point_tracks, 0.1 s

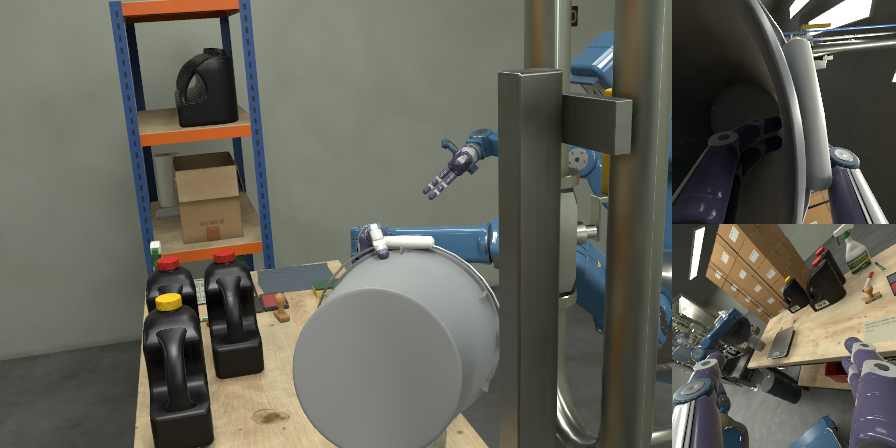R 295 -125 1944, -59 49 -65, -41 51 76, 126, tips 0 -75 146, 12 74 147, -12 74 147. L 70 51 1034, 4 5 -100, -26 -97 -6, 0, tips 0 8 144, 12 -10 146, -12 -8 145. Camera 761, -7 -96 -26
0: (463.3, 158.6, 2.021)
1: (457.2, 162.0, 1.888)
2: (429.0, 191.7, 1.999)
3: (0.000, -0.075, 0.146)
4: (0.012, 0.074, 0.147)
5: (-0.012, 0.074, 0.147)
10: (375.3, 250.8, 1.154)
11: (381.5, 251.3, 1.034)
12: (384.9, 264.5, 1.035)
13: (0.000, 0.008, 0.144)
14: (0.012, -0.010, 0.146)
15: (-0.012, -0.008, 0.145)

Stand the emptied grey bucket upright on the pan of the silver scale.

0: (463.5, 158.5, 2.022)
1: (457.4, 161.9, 1.889)
2: (429.2, 191.6, 1.999)
10: (373.3, 250.2, 1.141)
11: (380.7, 253.5, 1.021)
12: (384.3, 266.8, 1.023)
13: (0.000, -0.020, 0.127)
14: (0.012, 0.015, 0.132)
15: (-0.012, 0.010, 0.137)
